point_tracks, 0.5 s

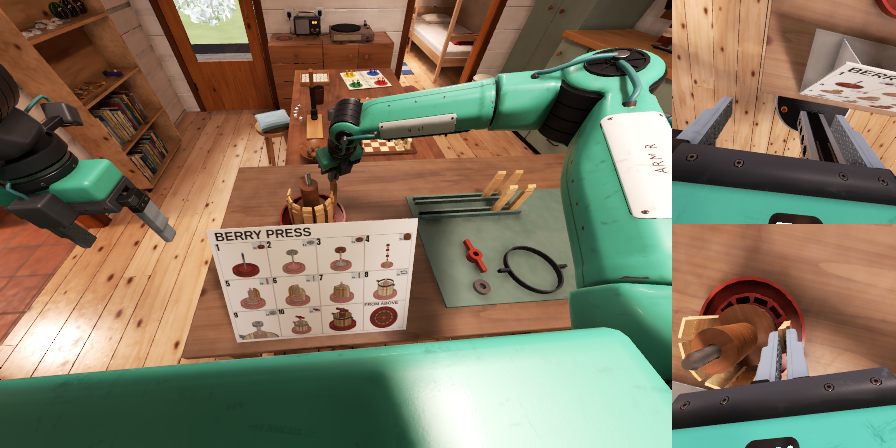R -8 -140 659, -16 33 93, 89 -35 28, 7. L -320 18 341, 0 62 79, 100 -7 5, 110. Base. Camera 616, 0 -61 -79
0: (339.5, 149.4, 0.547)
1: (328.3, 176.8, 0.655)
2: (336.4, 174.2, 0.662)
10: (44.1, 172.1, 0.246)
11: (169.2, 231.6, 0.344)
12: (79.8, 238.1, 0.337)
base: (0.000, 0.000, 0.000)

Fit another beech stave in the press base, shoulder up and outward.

0: (338.3, 151.1, 0.549)
1: (328.4, 177.9, 0.658)
2: (334.5, 175.8, 0.663)
10: (44.4, 172.0, 0.246)
11: (169.4, 231.6, 0.344)
12: (80.0, 238.1, 0.337)
